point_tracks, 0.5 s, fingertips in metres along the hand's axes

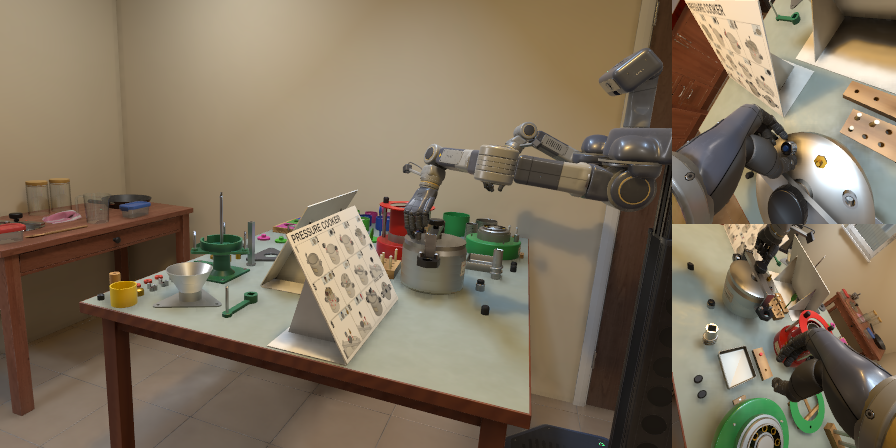R 591 -134 1705, -5 98 21, -95 2 -32, 25, tips 15 27 124, 23 67 126, 6 67 125, -10 40 66, -21 39 59. L 249 25 1418, 14 91 39, 70 -36 61, 16, tips 15 -25 124, 16 -68 126, 7 -44 74, -10 -40 66, -22 -40 59. Base. Camera 493, 4 -98 -21
0: (498.5, 154.2, 1.679)
1: (499.6, 186.9, 1.712)
2: (489.4, 186.8, 1.697)
3 thumb: (0.015, 0.027, 0.124)
4 index: (0.023, 0.067, 0.126)
5 middle: (0.006, 0.067, 0.125)
6 ring: (-0.010, 0.040, 0.066)
7 little: (-0.021, 0.039, 0.059)
10: (413.1, 194.6, 1.372)
11: (419.4, 228.9, 1.429)
12: (412.4, 233.3, 1.407)
13 thumb: (0.015, -0.025, 0.124)
14 index: (0.016, -0.068, 0.126)
15 middle: (0.007, -0.044, 0.074)
16 ring: (-0.010, -0.040, 0.066)
17 little: (-0.022, -0.040, 0.059)
base: (0.000, 0.000, 0.000)

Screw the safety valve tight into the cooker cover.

0: (498.5, 154.1, 1.679)
1: (499.6, 186.8, 1.711)
2: (489.4, 186.7, 1.697)
6 ring: (-0.010, 0.041, 0.066)
7 little: (-0.022, 0.039, 0.060)
10: (423.0, 195.9, 1.363)
11: (415.5, 228.7, 1.433)
12: (418.3, 234.3, 1.401)
16 ring: (-0.010, -0.041, 0.066)
17 little: (-0.021, -0.039, 0.059)
